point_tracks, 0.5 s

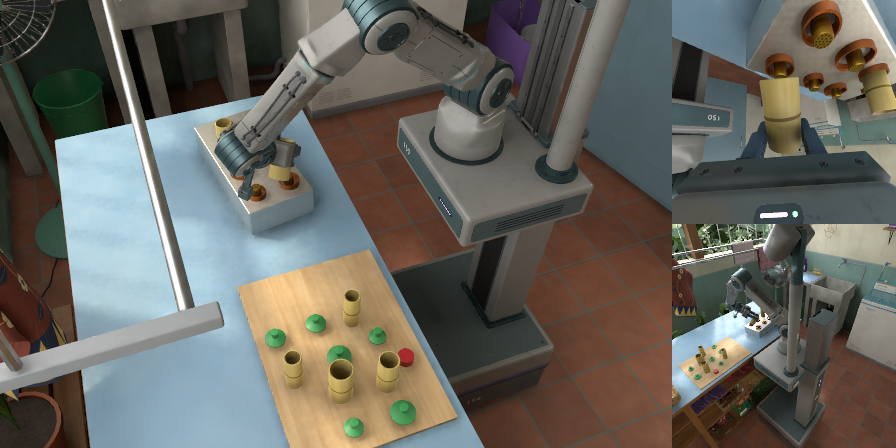R -109 -163 1383, 30 -15 94, -93 -27 25, 44. Base. Camera 1896, 0 -67 -74
0: (261.1, 149.2, 1.270)
1: (297.6, 150.4, 1.375)
2: (270.5, 143.3, 1.391)
base: (0.000, 0.000, 0.000)

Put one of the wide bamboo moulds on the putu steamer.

0: (225.8, 166.2, 1.323)
1: (252.8, 134.6, 1.409)
2: (228.8, 132.3, 1.414)
